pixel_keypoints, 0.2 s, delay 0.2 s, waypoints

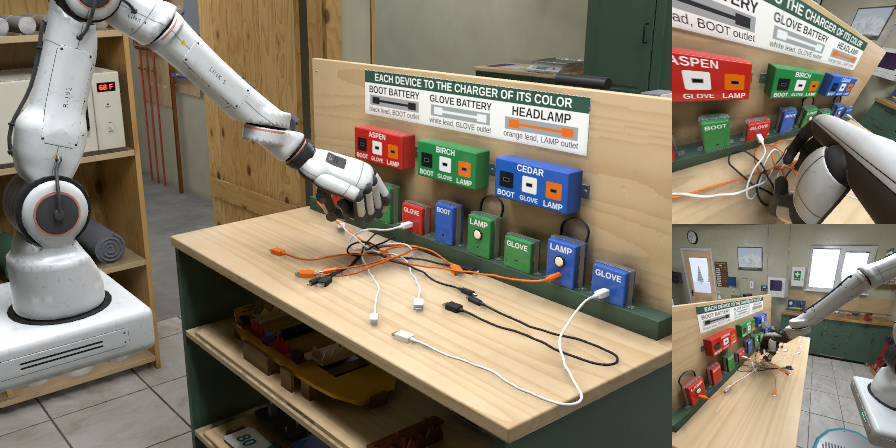R 48 -6 1642, 19 79 59, 97 -5 -24, 12, tips 24 43 155, 25 90 157, 9 62 105, -14 57 94, -30 55 85. Base. Camera 570, -2 -95 -30

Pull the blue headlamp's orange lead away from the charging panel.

R550442458550513462562512464t500500500i500500500m500499500r500500500l500500500 B500500500
